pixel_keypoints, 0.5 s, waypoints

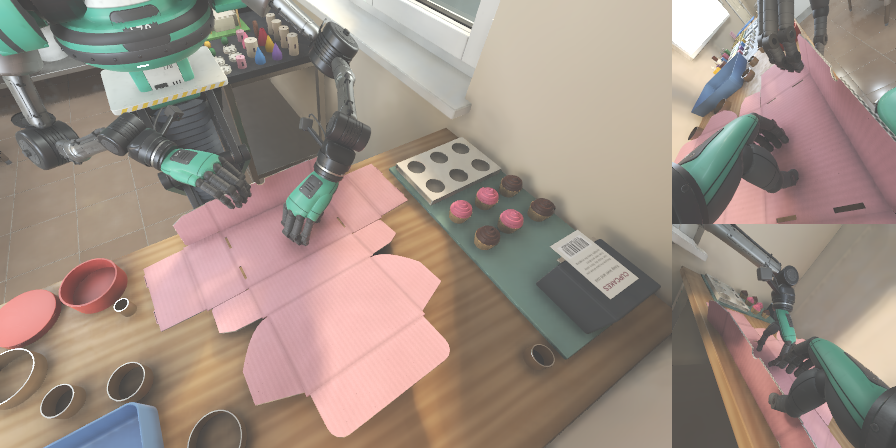R -208 -59 624, 46 63 62, 83 -7 -55, 40, tips 16 18 125, 21 74 125, 4 73 126, -12 74 122, -27 76 109. L -65 2 653, 1 60 80, 75 -53 40, 43, tips 14 -19 125, 21 -77 125, 4 -76 125, -12 -77 122, -27 -79 109. Base. Camera 1397, 0 -59 -81

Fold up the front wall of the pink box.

R377424468405491471419494489t499510498i500500500m500500500r500500500 L466448522482491521458516516t504505500i500500500m500499500r499499500l500500500 B500500500
